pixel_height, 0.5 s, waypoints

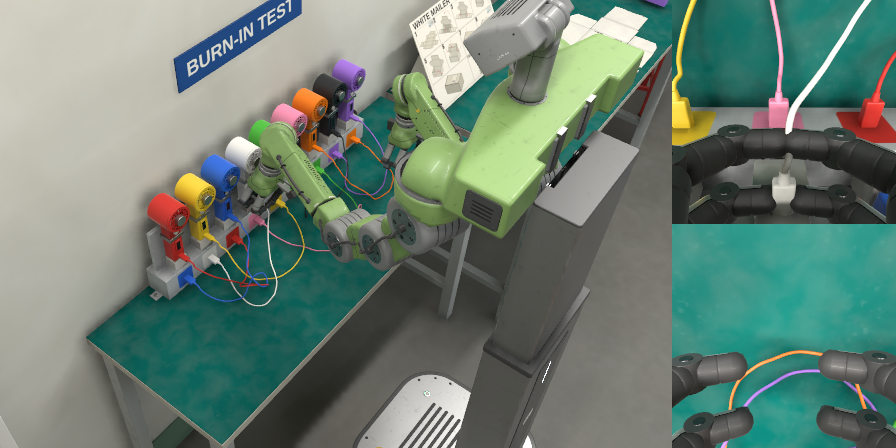R 220 1429 1566, 0 100 0, -57 0 -82, 38, tips 18 -27 131, 18 27 130, -18 27 130, -18 -27 131. L -158 1434 1402, -23 97 9, -60 -6 -80, 0, tips 19 5 128, 18 -4 129, -18 -11 128, -18 11 128. Base. Camera 1531, 2 73 68, 100 -3 0

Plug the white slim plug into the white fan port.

R379183082500420498501t500500500i500500499m500499500r500500500 L258203103500500500541t500523503i500477502m500483503r500516502 B500500500
